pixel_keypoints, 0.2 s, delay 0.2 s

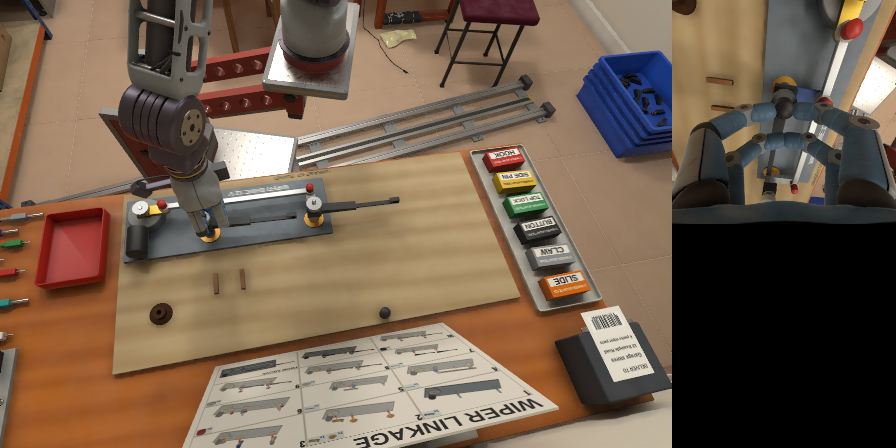R -229 -17 691, -6 46 89, -35 -84 41, 14, tips 19 -14 130, 18 16 131, -18 5 130, -18 -5 130. Base. Camera 1508, 5 -45 -89

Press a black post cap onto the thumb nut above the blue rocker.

R357429494377490500374476491t500508496i500488494m500489493r500511493 B500500500
